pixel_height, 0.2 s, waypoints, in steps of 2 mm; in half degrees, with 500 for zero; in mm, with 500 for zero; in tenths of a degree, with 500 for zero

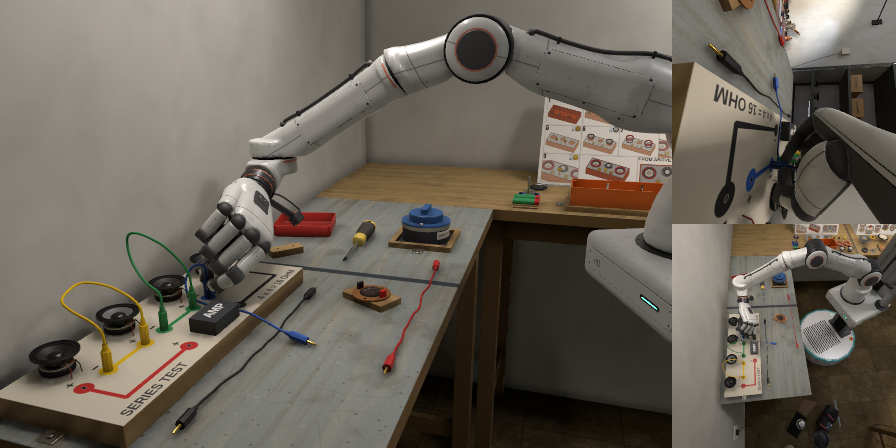R -221 382 922, -67 64 -38, 42 -9 -90, 1, tips 22 51 154, 26 82 156, 9 64 89, -15 60 80, -31 60 72. Base. Camera 1232, -1 29 96, 100 2 0

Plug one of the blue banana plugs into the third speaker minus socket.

R208274434500500499507t501492500i499508500m500499506r500500504l501497503 B500500500
